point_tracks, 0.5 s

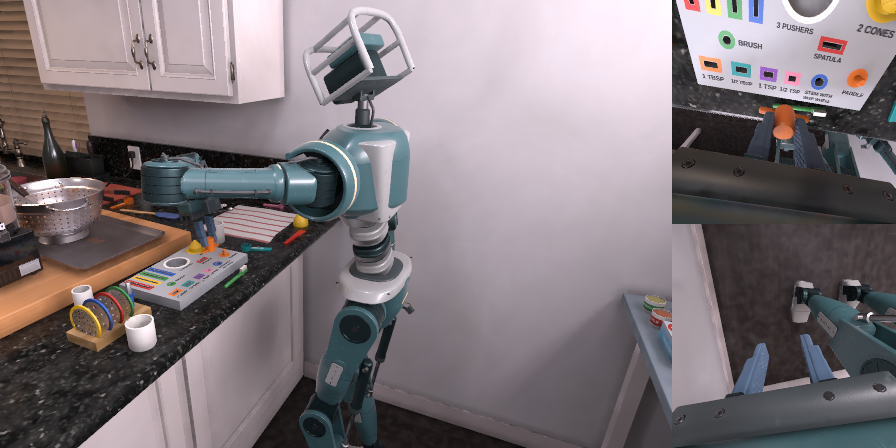R 204 458 1705, -6 99 10, -17 9 -98, 40. L -352 44 1179, 17 95 27, 44 -32 84, 25. Base. Camera 1529, 2 -93 -37
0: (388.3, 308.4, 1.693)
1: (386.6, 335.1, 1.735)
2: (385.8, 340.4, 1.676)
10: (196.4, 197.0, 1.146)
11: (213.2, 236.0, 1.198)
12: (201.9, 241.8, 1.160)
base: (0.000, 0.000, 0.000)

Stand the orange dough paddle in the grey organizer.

0: (388.3, 308.5, 1.693)
1: (386.6, 335.1, 1.735)
2: (385.8, 340.5, 1.676)
10: (209.3, 190.5, 1.246)
11: (223.1, 227.0, 1.297)
12: (215.4, 231.3, 1.265)
